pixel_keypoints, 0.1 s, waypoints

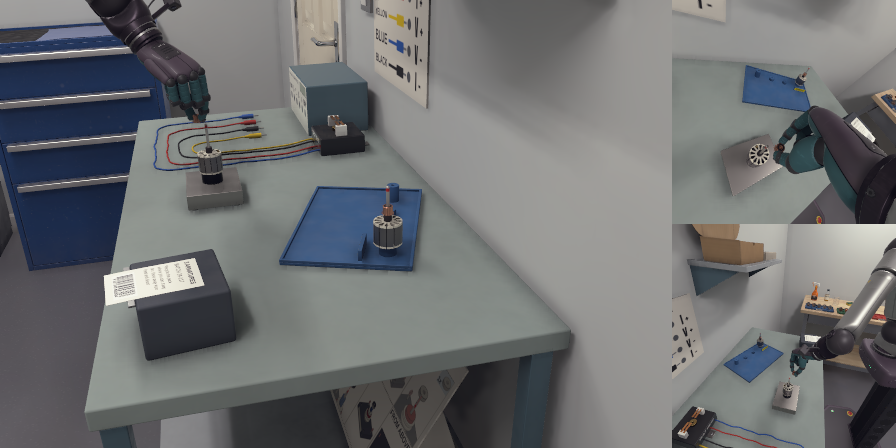R -251 -197 1160, 14 83 54, 81 22 -54, 3, tips 15 35 125, 16 61 125, 6 44 68, -10 41 61, -21 40 55. Base. Camera 469, -4 -91 -42

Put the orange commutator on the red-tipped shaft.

R350237514364333512370335514t501506498i500496499m500500501r500500500l500500500 B500499500
